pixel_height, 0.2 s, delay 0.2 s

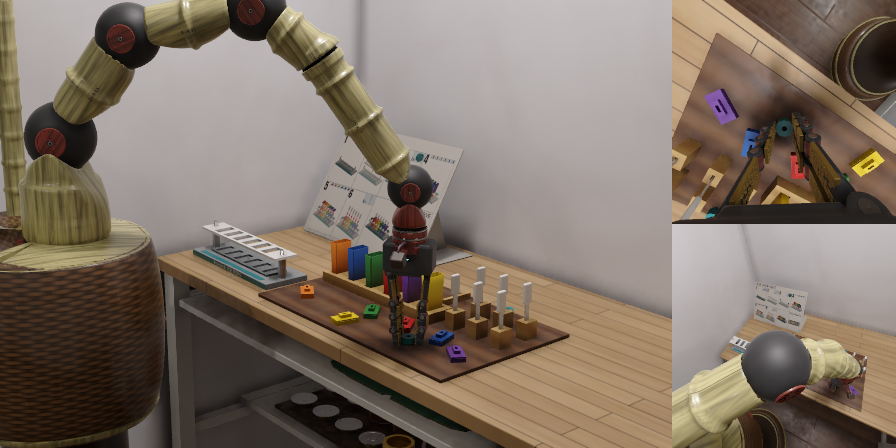R 135 735 1829, 1 100 0, -96 1 28, 26. Base. Camera 767, 0 28 96, 100 0 0

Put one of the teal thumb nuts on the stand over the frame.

R408331033500500500490
